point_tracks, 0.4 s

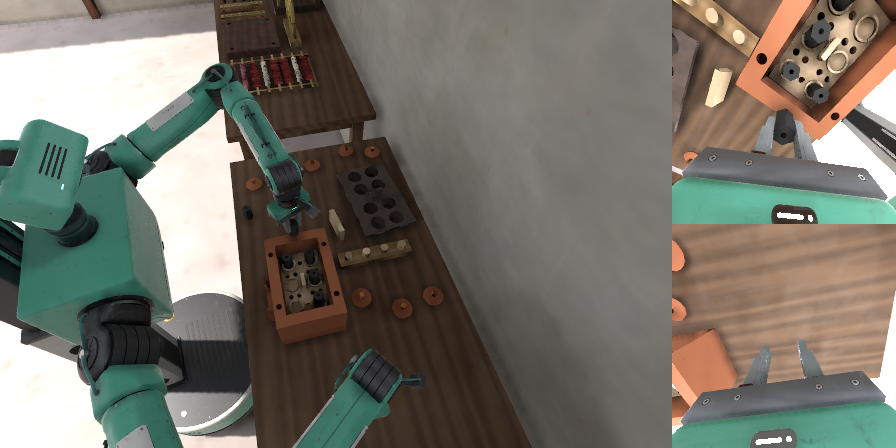R 68 384 781, 0 56 83, 22 81 -54, 40. L -126 4 1017, 0 57 82, -76 53 -37, 26. Base. Camera 1788, 0 -56 -83
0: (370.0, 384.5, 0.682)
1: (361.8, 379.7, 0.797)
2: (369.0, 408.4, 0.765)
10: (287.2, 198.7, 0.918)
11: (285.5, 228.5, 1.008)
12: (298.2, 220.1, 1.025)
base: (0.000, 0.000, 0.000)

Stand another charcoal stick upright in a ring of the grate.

0: (369.9, 384.5, 0.682)
1: (361.8, 379.7, 0.797)
2: (369.0, 408.5, 0.765)
10: (286.0, 210.4, 0.896)
11: (287.2, 239.8, 0.986)
12: (294.3, 231.3, 1.003)
base: (0.000, 0.000, -0.001)
